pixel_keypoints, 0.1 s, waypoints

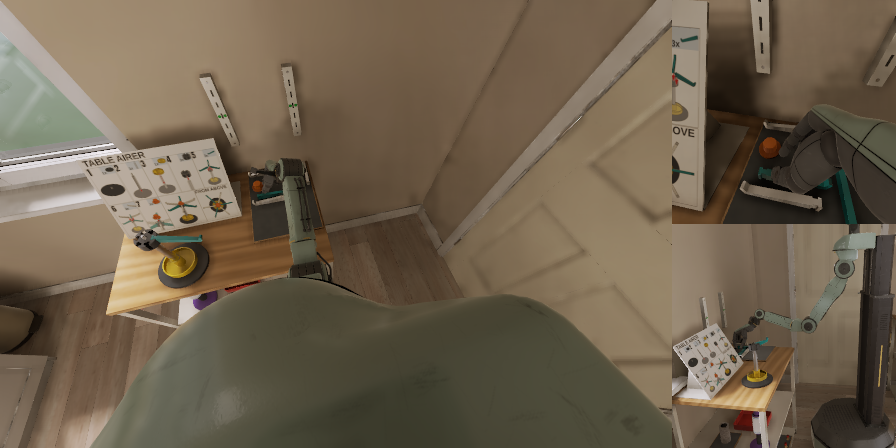R -283 -152 938, -50 52 70, -11 -83 54, 9, tips 19 37 148, 21 76 150, 8 52 89, -14 48 80. Base. Camera 797, 0 -52 -86

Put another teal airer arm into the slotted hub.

R439423538430458532430447538t501499500i500500500m500500499r500500500
